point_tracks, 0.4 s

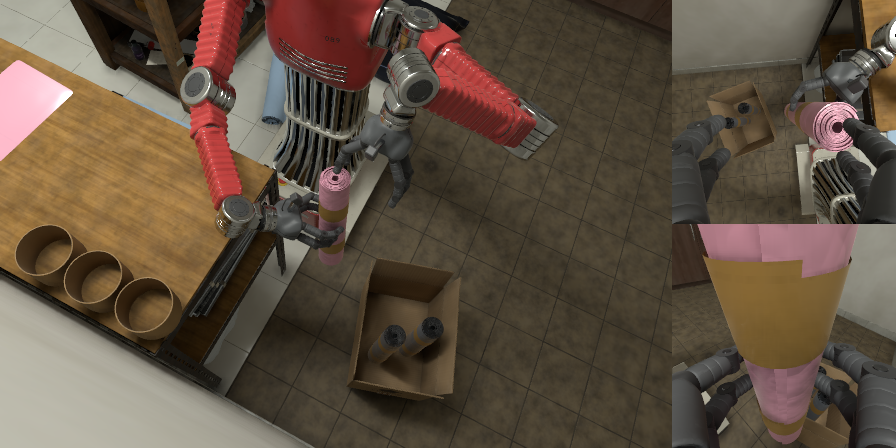R -10 -6 1130, 88 4 48, 24 82 -51, 57, tips 19 -38 146, 18 35 146, -18 36 146, -18 -39 146. L 66 -87 945, -25 64 73, -83 -52 18, 112, tips 19 64 146, 18 -64 147, -18 -63 147, -18 63 147. Camera 1851, 7 -40 -91
0: (283.8, 218.1, 1.072)
1: (326.8, 207.3, 1.150)
2: (334.6, 233.9, 1.110)
3: (0.019, -0.038, 0.146)
4: (0.018, 0.035, 0.146)
5: (-0.018, 0.036, 0.146)
6: (-0.018, -0.039, 0.146)
10: (388.3, 132.4, 0.857)
11: (340.6, 162.6, 0.956)
12: (396.9, 196.4, 0.933)
13: (0.019, 0.064, 0.146)
14: (0.018, -0.064, 0.147)
15: (-0.018, -0.063, 0.147)
16: (-0.018, 0.063, 0.147)

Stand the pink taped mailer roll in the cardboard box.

0: (296.6, 222.1, 1.080)
1: (342.0, 214.1, 1.144)
2: (345.3, 237.9, 1.120)
3: (0.018, -0.003, 0.134)
4: (0.018, -0.013, 0.124)
5: (-0.018, -0.014, 0.123)
6: (-0.018, 0.011, 0.126)
10: (385.4, 122.9, 0.861)
11: (338.4, 151.6, 0.962)
12: (392.3, 187.7, 0.937)
13: (0.018, 0.064, 0.146)
15: (-0.018, -0.064, 0.147)
16: (-0.018, 0.064, 0.147)
